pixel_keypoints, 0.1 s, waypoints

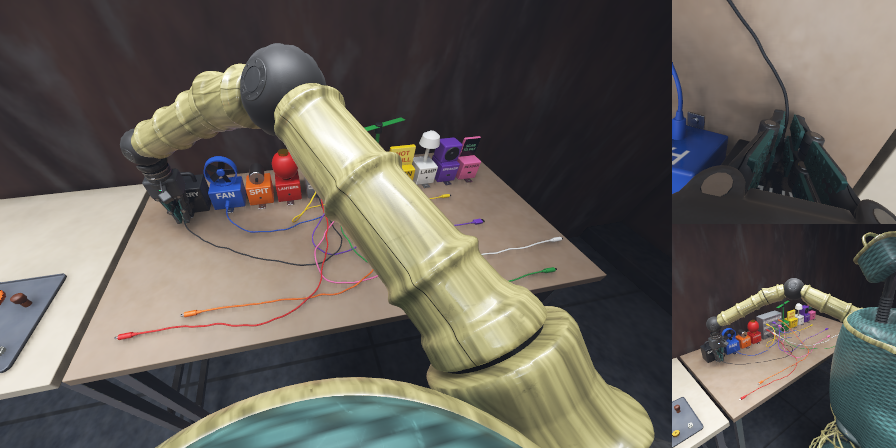R -467 -31 817, -1 67 74, -98 14 -13, 11. Base. Head -13 44. Camera 589, 0 -71 -70

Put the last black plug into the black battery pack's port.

R330434507352478509344479511 B500500500 E500499
